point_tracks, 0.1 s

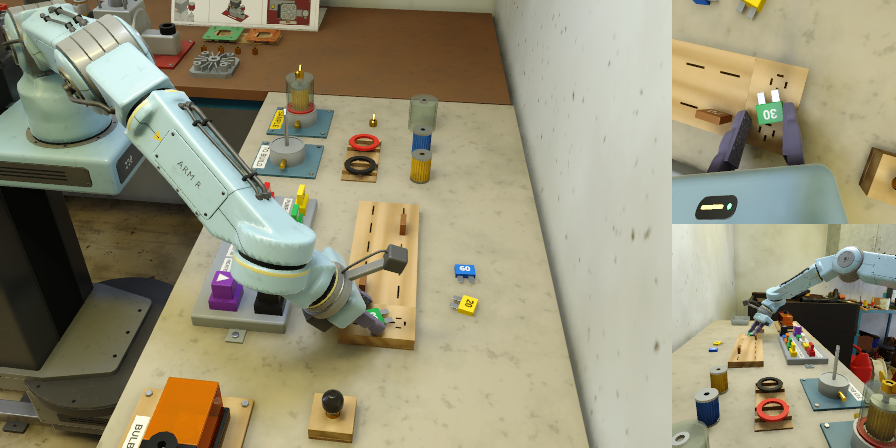R 49 127 796, 61 49 62, 30 59 -75, 39. Camera 620, 0 -79 -61
0: (314.1, 281.1, 0.721)
1: (365.1, 305.6, 0.818)
2: (380.7, 338.0, 0.774)

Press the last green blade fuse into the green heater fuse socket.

0: (314.2, 282.2, 0.721)
1: (370.2, 317.0, 0.804)
2: (375.4, 328.0, 0.788)
